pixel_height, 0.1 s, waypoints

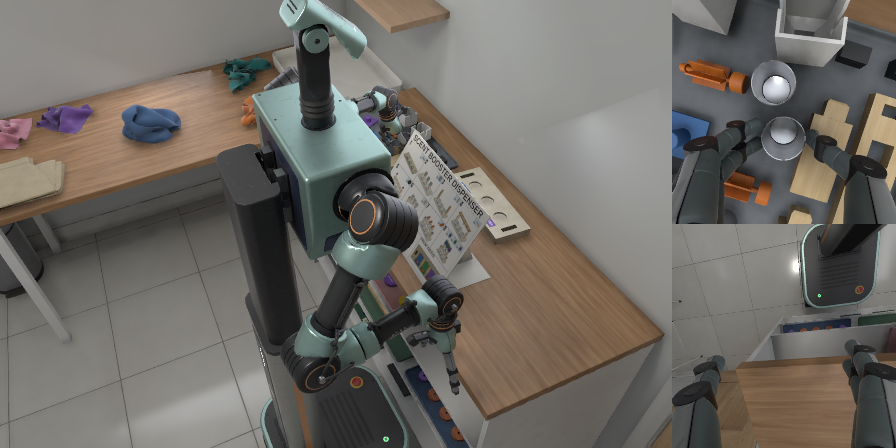R 183 1224 736, 5 99 -10, -32 11 94, 126, tips 0 -75 146, 12 74 147, -12 74 147. L 144 1273 1664, 20 97 17, 62 1 -78, 44, tips 0 31 146, 12 -30 147, -12 -30 147. Base. Camera 1315, -4 71 71, 100 6 0

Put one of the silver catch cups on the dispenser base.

R440363091i500500500m500500500 L395144040499499500487t500492500i500508500m500508500 B500500500
